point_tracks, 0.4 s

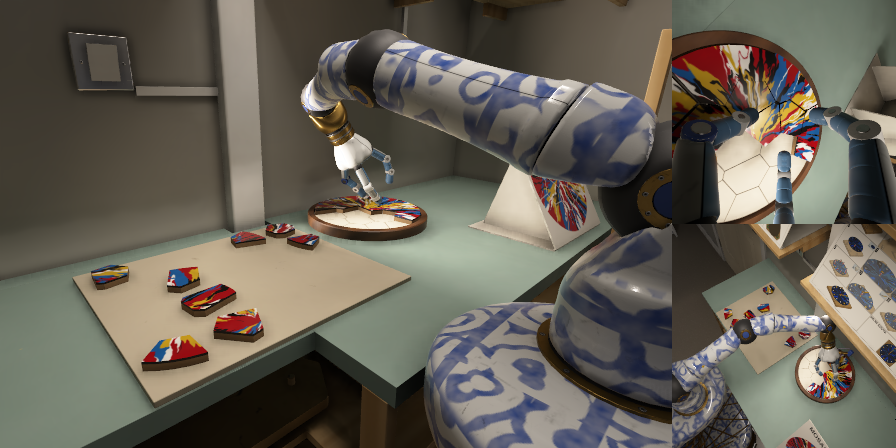R 95 -82 934, 52 71 47, 74 -10 -67, 65, tips 0 -41 147, 35 20 146, -35 20 146. Base. Camera 294, 1 -95 -32
0: (349.4, 148.2, 0.878)
1: (360.7, 191.3, 0.962)
2: (389.5, 185.7, 0.906)
3: (0.000, -0.041, 0.147)
4: (0.035, 0.020, 0.146)
5: (-0.035, 0.020, 0.146)
base: (0.000, 0.000, 0.000)

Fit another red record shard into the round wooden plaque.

0: (336.2, 140.6, 0.850)
1: (340.9, 193.4, 0.915)
2: (375.8, 178.8, 0.895)
3: (0.000, -0.042, 0.146)
4: (0.037, 0.022, 0.146)
5: (-0.036, 0.021, 0.146)
